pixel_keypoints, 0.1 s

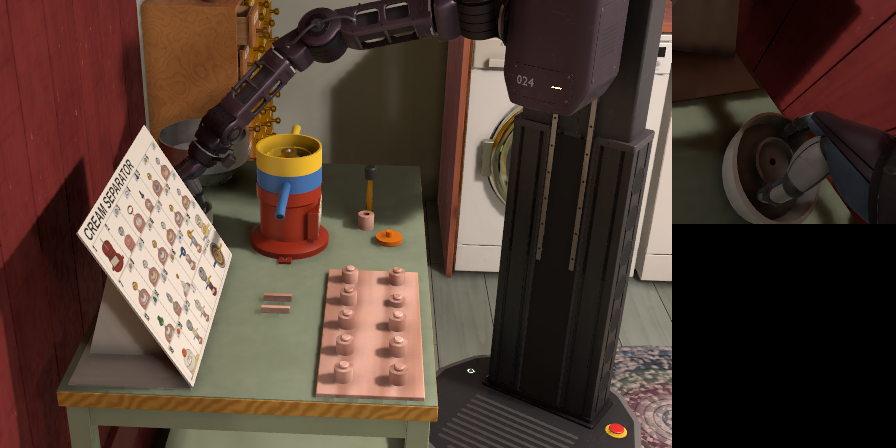R -312 -22 1952, -1 89 45, -95 13 -27, 70, tips 13 -2 104, 20 81 105, 5 81 105, -8 34 55, -18 33 50. Base. Camera 892, 2 -89 -45

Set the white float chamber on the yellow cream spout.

R342404501367482501325489502t500500500i500500500m500500500r500500500l501500499
